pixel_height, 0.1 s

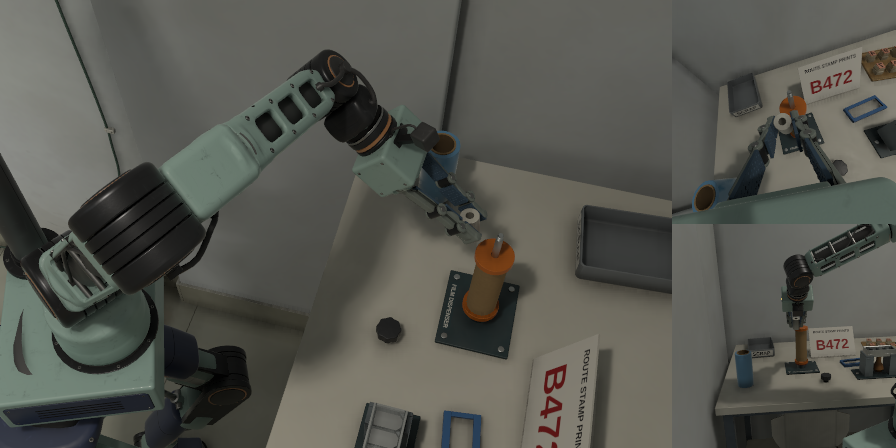R 174 910 628, 69 68 -24, -32 -1 -95, 25. Base. Camera 1116, 0 83 56, 100 1 0

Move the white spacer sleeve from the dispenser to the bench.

R445226157501499500475 B500500500
